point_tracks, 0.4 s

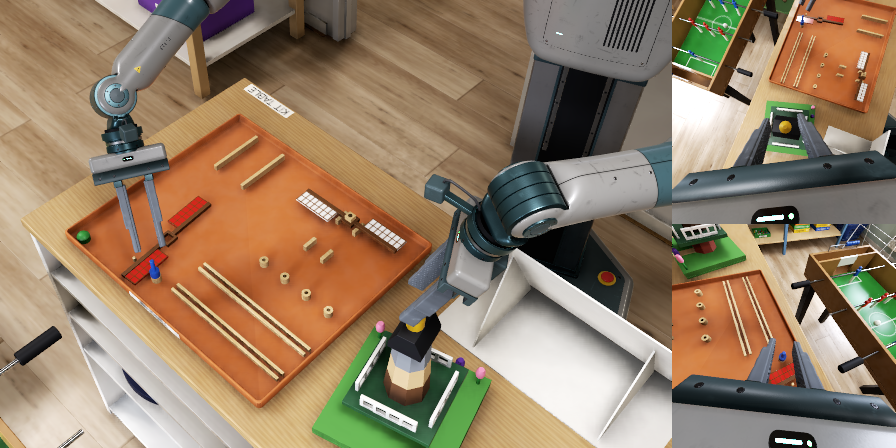R -330 32 1452, 20 97 16, -95 23 -20, 31. L 108 102 1123, -41 50 76, 25 -74 62, 50. Base. Camera 2042, 1 -64 -77
0: (131.6, 174.9, 1.433)
1: (162.5, 237.9, 1.457)
2: (133.4, 244.8, 1.447)
10: (460.8, 256.2, 1.031)
11: (419.4, 277.5, 1.145)
12: (409.4, 318.6, 1.101)
base: (0.000, 0.000, 0.000)

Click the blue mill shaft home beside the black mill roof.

0: (131.1, 179.7, 1.448)
1: (161.4, 242.1, 1.472)
2: (132.5, 248.8, 1.462)
10: (460.9, 256.0, 1.031)
11: (419.5, 277.3, 1.145)
12: (409.5, 318.4, 1.101)
